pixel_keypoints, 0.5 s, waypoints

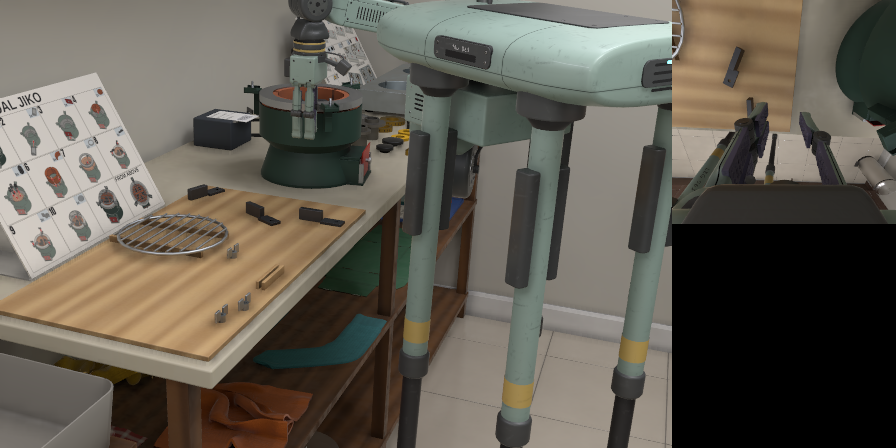R -57 -198 1761, -3 93 36, 30 -33 89, 40. Base. Camera 606, 3 -94 -35

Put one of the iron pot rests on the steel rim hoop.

R477355469469450469481437470 B500500500
